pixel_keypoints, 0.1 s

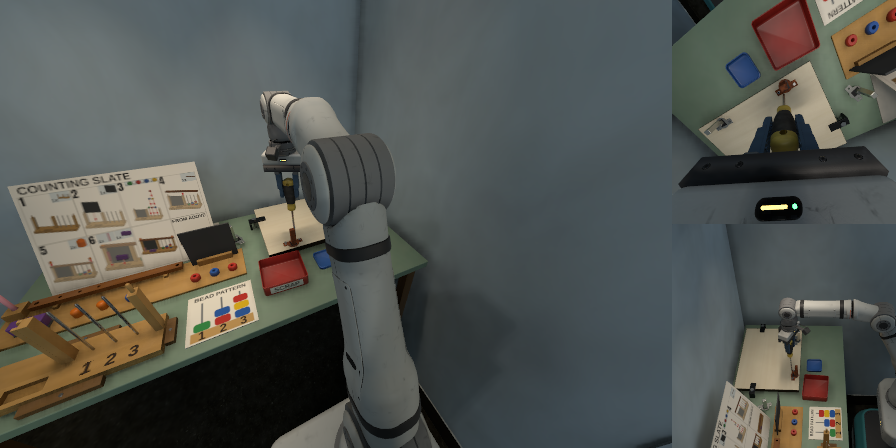R -137 -92 661, 0 81 58, -100 0 0, 31. Base. Camera 515, 0 -82 -58

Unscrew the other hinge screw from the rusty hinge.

R449391501458453494452451506 B500500500
